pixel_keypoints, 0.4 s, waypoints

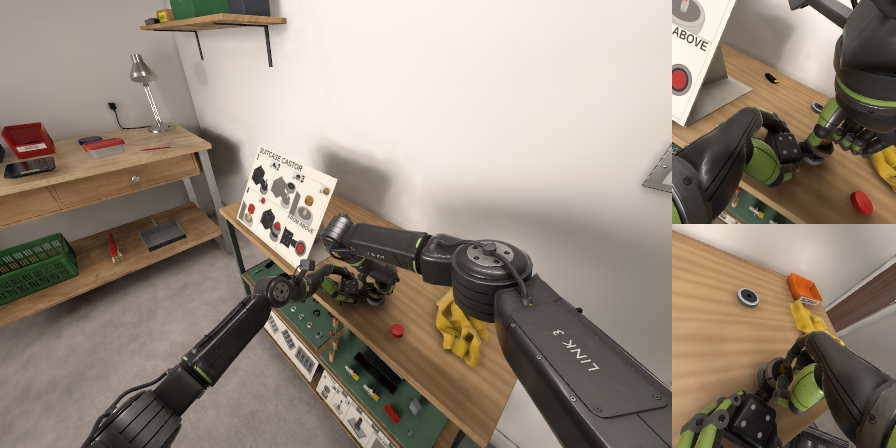R 108 172 693, -1 82 57, 100 -2 5, 7, tips 17 32 106, 18 63 107, 7 43 73, -10 40 65, -21 39 59. L 39 176 706, 82 50 26, -9 57 -82, 45, tips 16 -17 124, 25 -77 125, 7 -77 125, -10 -43 56, -22 -41 51. Base. Camera 576, 0 -83 -56

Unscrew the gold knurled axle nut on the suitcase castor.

R546543502539598494543591509t502516493i502484492m500500495r500500495l501501496 L476571506513612515513591498t502447475i496529491m499527490r500500500l500500500 B500500500
